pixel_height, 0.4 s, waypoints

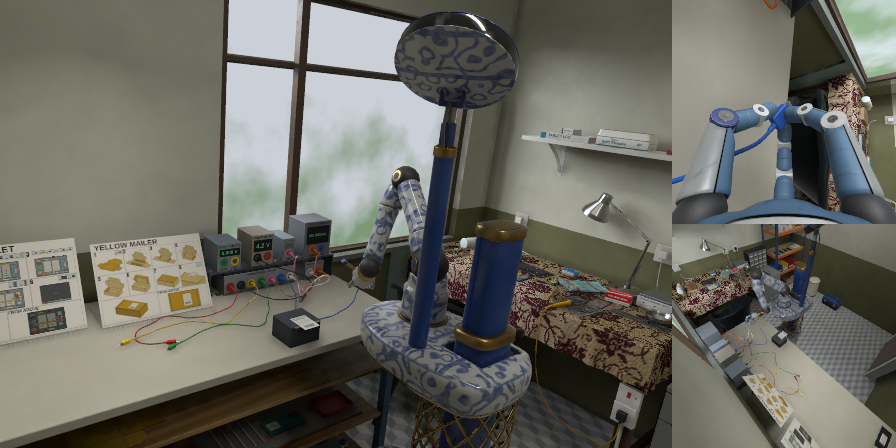R 159 723 1848, -4 55 84, 86 -41 31, 13, tips 0 -17 145, 7 5 142, -15 9 145. Base. Camera 818, 2 26 97, 100 -9 0

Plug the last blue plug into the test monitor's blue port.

R352265132493466502487t499513494i498499499m513484490 B500500500
